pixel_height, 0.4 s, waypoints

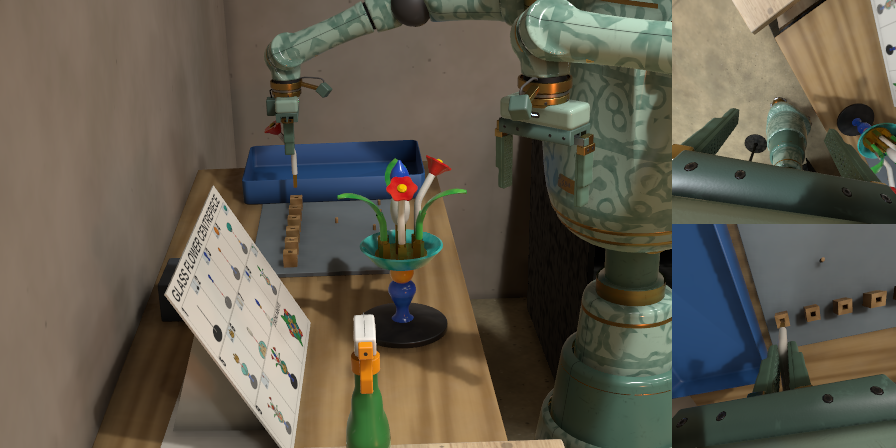R -130 693 2210, -1 100 0, 0 0 -100, 11. L 257 486 1330, 1 100 0, -71 0 70, 110. Base. Camera 847, -2 37 93, 100 4 0

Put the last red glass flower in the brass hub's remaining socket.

R297140207500514500495 L542186361 B500500500
